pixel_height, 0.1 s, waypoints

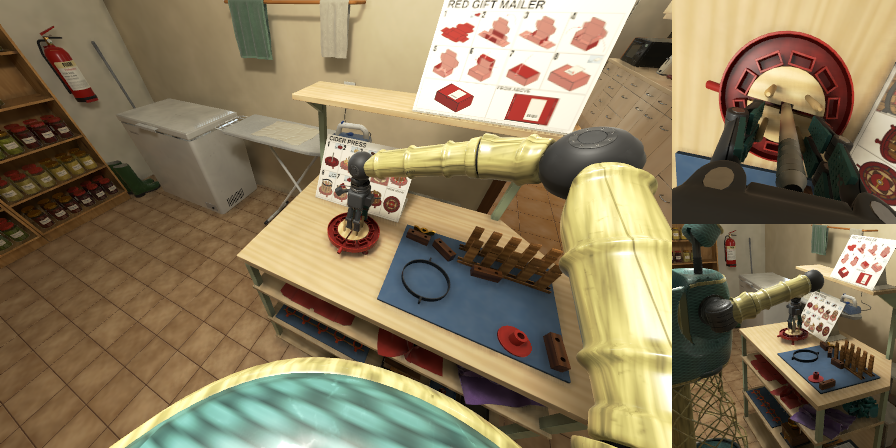R 80 602 644, 0 100 0, 48 0 88, 60. Base. Camera 712, 0 69 72, 100 0 0

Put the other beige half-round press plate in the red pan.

R356219109500500500512 B500500500
